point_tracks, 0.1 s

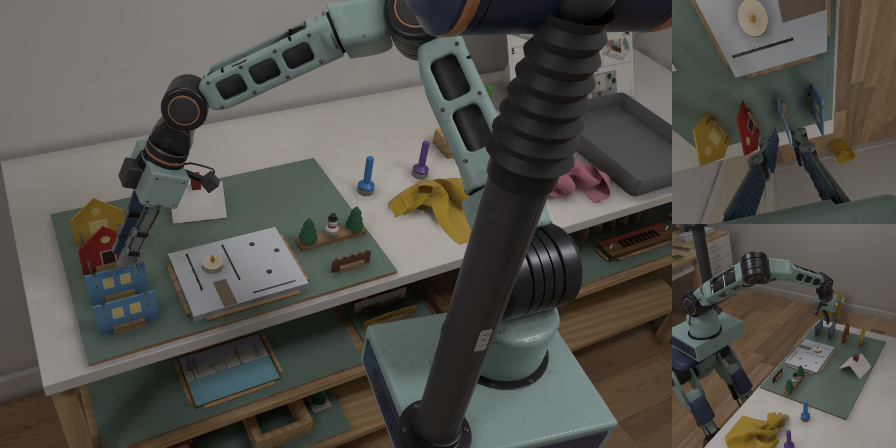R -342 41 1080, -46 78 44, 44 62 -65, 22. Base. Camera 884, 8 -75 -66
0: (149.6, 189.6, 1.028)
1: (122.2, 240.1, 1.094)
2: (128.2, 256.8, 1.067)
base: (0.000, 0.000, 0.000)

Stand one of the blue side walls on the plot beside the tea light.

0: (147.2, 194.8, 1.031)
1: (119.9, 244.8, 1.097)
2: (125.8, 261.6, 1.069)
